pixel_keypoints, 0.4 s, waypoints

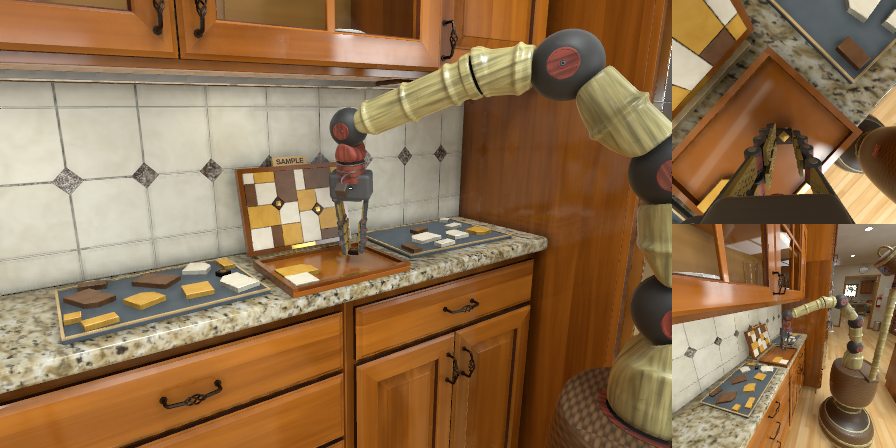R 42 47 1055, 5 91 41, 97 5 -23, 24. Base. Camera 351, -2 -97 -23

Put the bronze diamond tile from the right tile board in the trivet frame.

R515465500509533499525535501 B500500500
